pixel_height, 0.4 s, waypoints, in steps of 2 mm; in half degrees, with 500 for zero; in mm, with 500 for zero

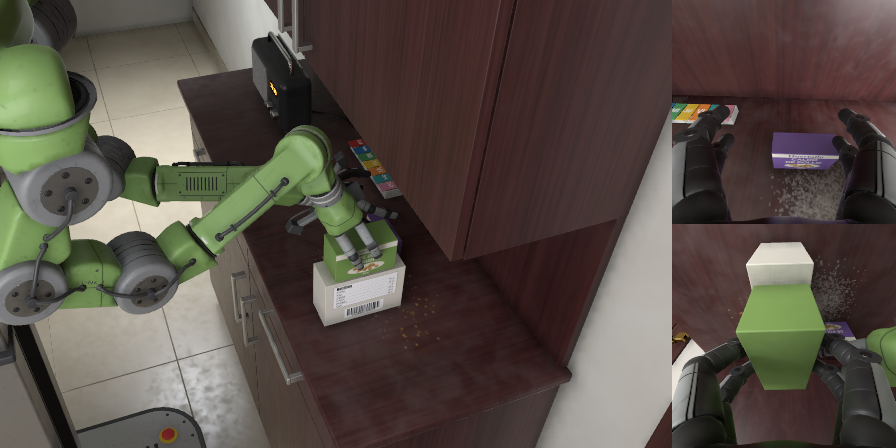R 67 896 944, 39 91 15, -37 0 93, 57, tips 18 -37 146, 18 36 146, -18 36 146, -18 -37 147. L 106 940 1120, 84 43 34, 37 0 -93, 122, tips 18 69 147, 18 -69 147, -18 -69 147, -18 69 146. Camera 1942, 2 67 74, 100 -3 0

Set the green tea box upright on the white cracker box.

R357241527500500500520t500489500i500514500m500514500r500487500 L374200501500500500501i500500500m500501500r500500500
